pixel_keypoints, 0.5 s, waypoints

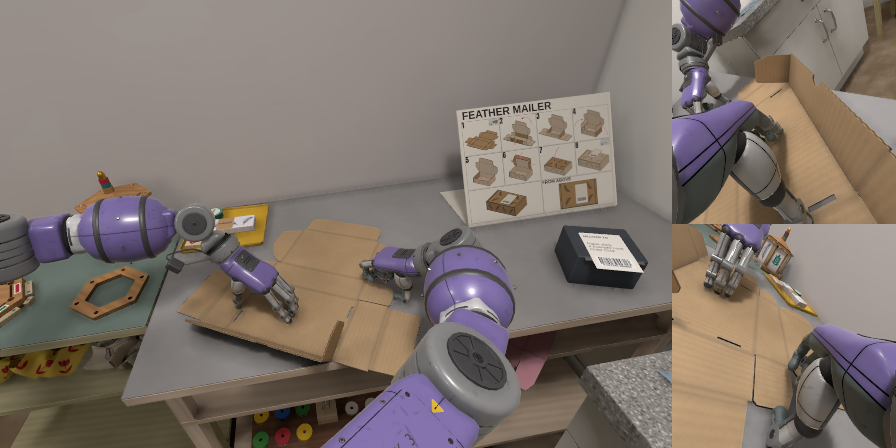R 99 142 750, -12 72 69, -77 -50 39, 32, tips 14 14 107, 16 78 108, 6 43 74, -10 40 66. L -150 176 714, 8 81 58, -94 -13 31, 96, tips 15 12 123, 21 -106 124, 4 -105 125, -13 -107 122. Base. Camera 558, -7 -82 -57

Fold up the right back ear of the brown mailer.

R574547462550594491535571472t503504499i500500500m500500500r500500500 L416570508403623505452643509t500500500i500500500m500492500r500500500 B500500500
